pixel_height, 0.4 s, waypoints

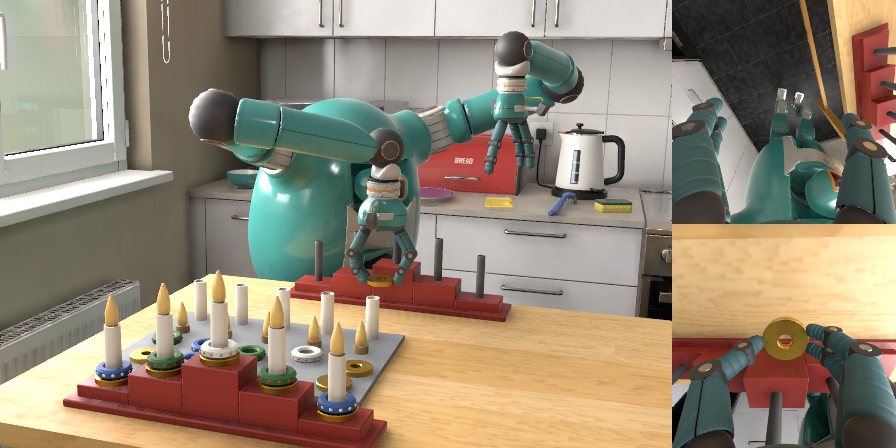R 88 393 1461, 0 100 0, -96 0 28, 45, tips 0 -31 146, 12 31 147, -12 31 147. L 361 216 1705, 1 100 -1, -66 0 -75, 126, tips 0 75 145, 12 -74 147, -12 -74 147. Base. Camera 467, 0 20 98, 100 -1 0

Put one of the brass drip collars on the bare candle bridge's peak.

R386220171500476501486t500507499i500496500m500493499 L507163251 B500500500
